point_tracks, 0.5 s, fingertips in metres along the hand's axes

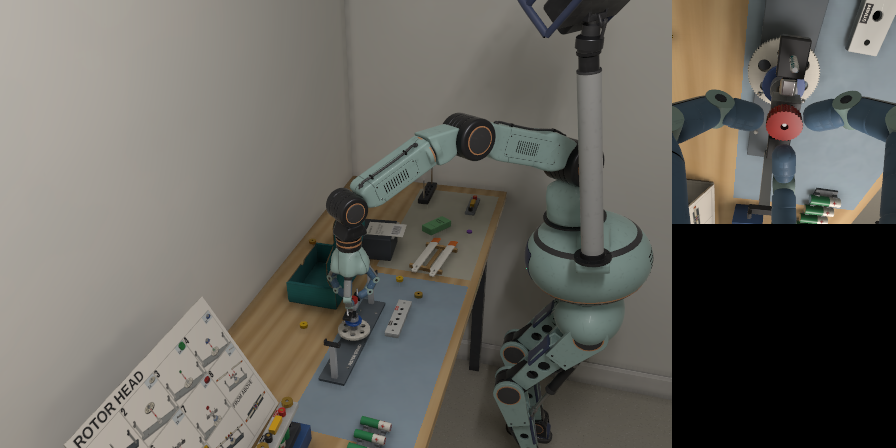R 39 184 1562, 6 88 47, 77 26 -58, 31, tips 0 -24 132, 20 12 132, -20 12 133. Base. Camera 1040, -6 -87 -48
0: (348.8, 256.7, 1.505)
1: (343.1, 295.6, 1.577)
2: (359.7, 302.5, 1.548)
3 thumb: (0.000, -0.024, 0.132)
4 index: (0.020, 0.012, 0.132)
5 middle: (-0.020, 0.012, 0.133)
base: (0.000, 0.000, 0.000)

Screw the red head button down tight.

0: (348.7, 257.7, 1.506)
1: (343.6, 301.6, 1.559)
2: (358.8, 298.2, 1.568)
3 thumb: (0.000, -0.017, 0.132)
4 index: (0.015, 0.009, 0.132)
5 middle: (-0.014, 0.008, 0.133)
